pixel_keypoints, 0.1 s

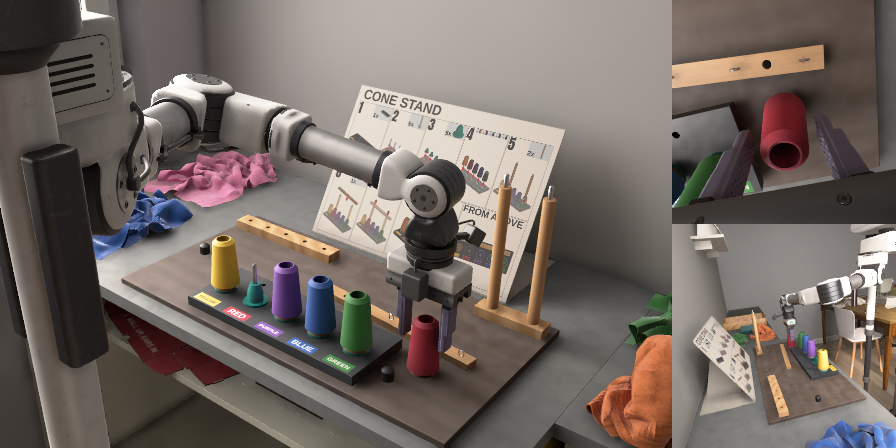R 126 156 1101, -1 90 43, 77 28 -57, 57. Base. Camera 687, 1 -90 -43

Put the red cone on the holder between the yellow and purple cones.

R592552501571652495603673506 B500500500
